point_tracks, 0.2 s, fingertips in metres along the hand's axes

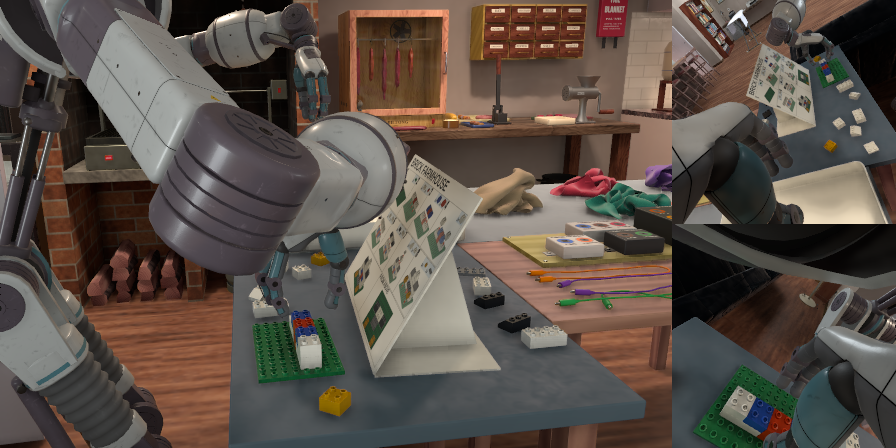R -46 119 927, 1 97 24, -98 6 -20, 56, tips 21 20 153, 33 96 155, 9 96 154. L -64 -284 1518, 1 96 26, -43 -23 87, 46, tips 21 -25 153, 33 -91 155, 9 -91 154. Base. Camera 1224, -2 -97 -26
0: (303.9, 224.4, 0.899)
1: (329.5, 297.0, 0.935)
2: (281.3, 301.2, 0.920)
3 thumb: (0.021, 0.020, 0.153)
4 index: (0.033, 0.096, 0.155)
5 middle: (0.009, 0.096, 0.154)
10: (308.9, 63.2, 1.487)
11: (305.1, 111.0, 1.547)
12: (315.3, 112.8, 1.490)
13 thumb: (0.021, -0.025, 0.153)
14 index: (0.033, -0.091, 0.155)
15 middle: (0.009, -0.091, 0.154)
base: (0.000, 0.000, 0.000)

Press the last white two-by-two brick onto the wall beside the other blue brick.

0: (303.1, 217.0, 0.950)
1: (326.7, 286.0, 0.988)
2: (281.2, 290.0, 0.970)
4 index: (0.033, 0.097, 0.155)
10: (309.0, 63.6, 1.488)
11: (305.3, 111.3, 1.548)
12: (315.4, 113.1, 1.490)
13 thumb: (0.022, -0.025, 0.153)
